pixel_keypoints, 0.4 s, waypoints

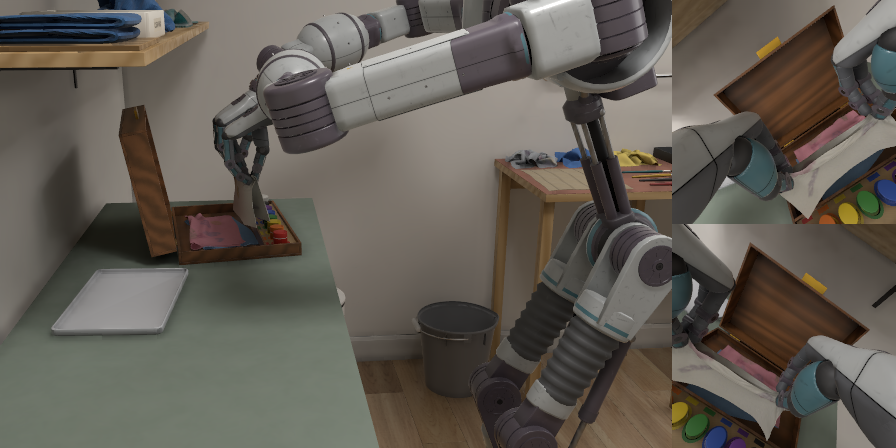R -245 -159 1851, 1 96 29, -96 9 -27, 0, tips 22 52 153, 30 70 153, 6 61 155. L -199 -108 1679, 1 96 28, 98 -6 19, 0, tips 21 -43 154, 28 -60 154, 6 -58 153. Base. Camera 553, 0 -96 -29

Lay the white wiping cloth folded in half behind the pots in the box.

R397331514403401514395402514t503526489i499488495m501491495 L407347515414425515405426515t504470489i501514494m501505497 B500500500
